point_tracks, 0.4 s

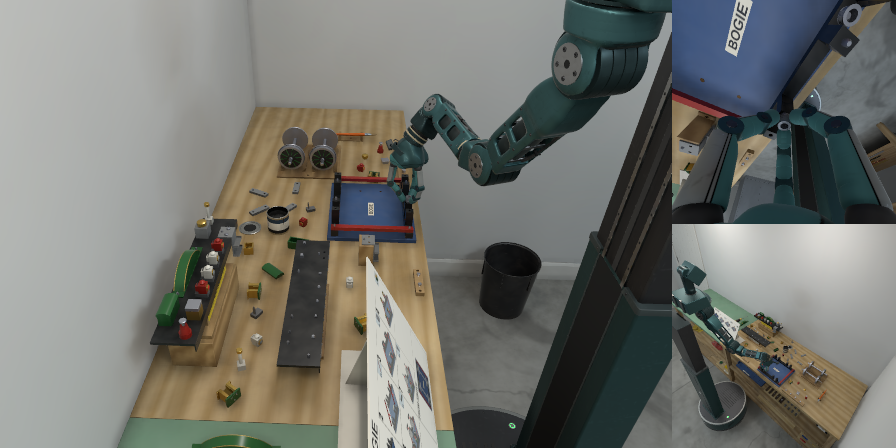R 195 -75 1429, 5 89 45, 100 -3 -5, 16, tips 0 -15 153, 14 8 152, -14 8 152. Base. Camera 854, 1 -81 -58
0: (408.3, 152.8, 1.374)
1: (400.9, 195.4, 1.430)
2: (414.3, 195.0, 1.428)
3: (0.000, -0.015, 0.153)
4: (0.014, 0.008, 0.152)
5: (-0.014, 0.008, 0.152)
base: (0.000, 0.000, 0.000)

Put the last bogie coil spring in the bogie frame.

0: (408.3, 152.8, 1.374)
1: (395.8, 195.6, 1.430)
2: (419.4, 194.9, 1.427)
3: (0.000, -0.030, 0.153)
4: (0.025, 0.014, 0.152)
5: (-0.026, 0.015, 0.152)
